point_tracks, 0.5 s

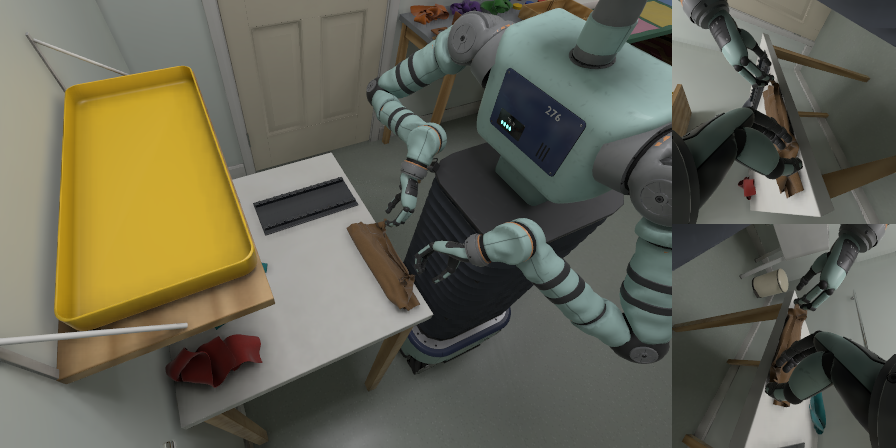R 139 -20 859, -51 53 67, 5 80 -59, 26, tips 12 20 104, 18 58 105, 3 59 105. L 212 113 763, -37 79 49, 71 58 -40, 24, tips 12 -21 104, 18 -58 106, 3 -58 105. Base. Camera 709, 3 -59 -80
0: (421.7, 186.9, 0.778)
1: (388.1, 208.3, 0.872)
2: (390.7, 222.5, 0.845)
3: (0.012, 0.020, 0.104)
4: (0.018, 0.058, 0.105)
5: (0.003, 0.059, 0.105)
10: (457.3, 231.4, 0.705)
11: (436.4, 279.0, 0.754)
12: (420.4, 266.5, 0.772)
13: (0.012, -0.021, 0.104)
14: (0.018, -0.058, 0.106)
15: (0.003, -0.058, 0.105)
base: (0.000, 0.000, 0.000)

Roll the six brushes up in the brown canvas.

0: (415.7, 180.2, 0.755)
1: (388.1, 201.2, 0.863)
2: (387.6, 219.2, 0.826)
3: (0.013, 0.013, 0.104)
4: (0.018, 0.065, 0.105)
5: (0.003, 0.065, 0.105)
10: (454.5, 228.6, 0.680)
11: (438.9, 276.5, 0.739)
12: (420.1, 264.5, 0.756)
13: (0.012, -0.020, 0.104)
14: (0.018, -0.059, 0.106)
15: (0.003, -0.059, 0.105)
